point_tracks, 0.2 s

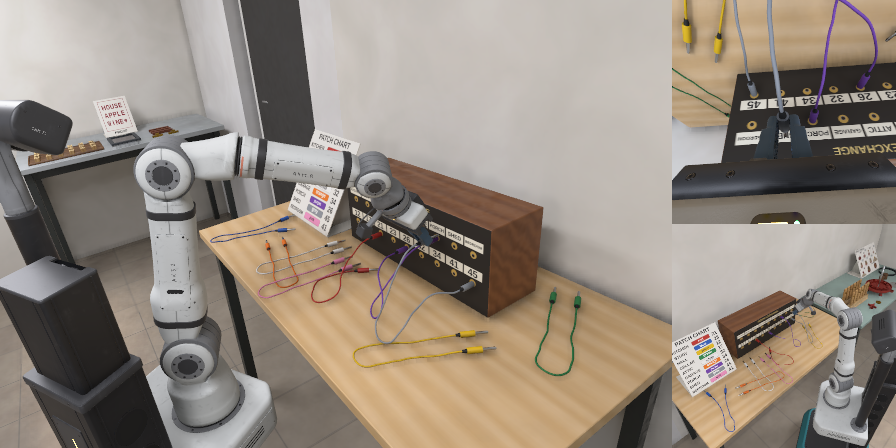R 193 31 1002, 55 56 62, -55 -31 77, 13. Base. Camera 682, -11 -90 -43
0: (396.8, 205.4, 0.928)
1: (427.5, 239.6, 0.990)
2: (417.1, 234.7, 1.015)
base: (0.000, 0.000, 0.000)

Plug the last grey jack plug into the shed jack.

0: (405.7, 215.5, 0.947)
1: (433.7, 247.4, 1.013)
2: (427.4, 244.2, 1.028)
